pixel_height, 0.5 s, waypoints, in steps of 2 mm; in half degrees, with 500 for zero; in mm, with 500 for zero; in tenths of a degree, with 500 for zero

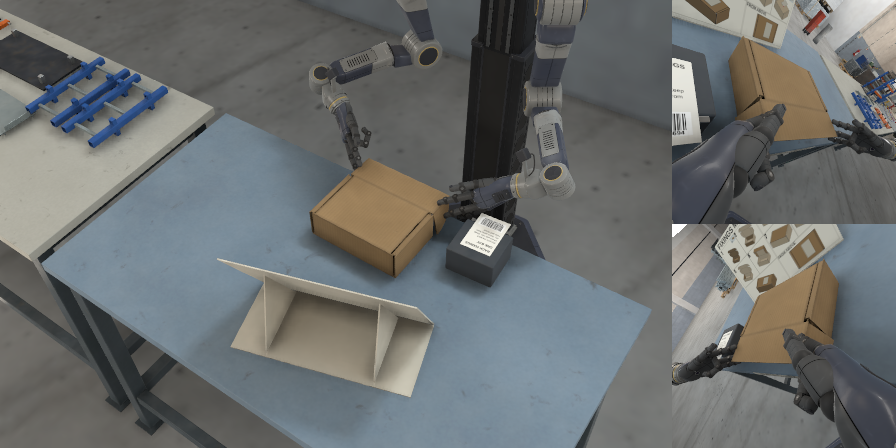R 21 1332 1520, 92 25 -30, -37 34 -86, 0, tips 56 103 74, 27 143 98, 6 36 72, -19 145 97, -39 121 88. L 225 1334 1357, -50 26 82, 76 -33 57, 0, tips 57 -103 74, 27 -140 101, 6 -36 73, -16 -145 98, -40 -123 86. Base. Camera 2284, -5 74 67, 100 7 0

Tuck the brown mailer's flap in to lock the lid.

R378136477500499499500t500500500i500501499m499501500r500500500l500501499 L464176476501500500500t501500500i499497496m500500500r499500500l500500500 B500500500
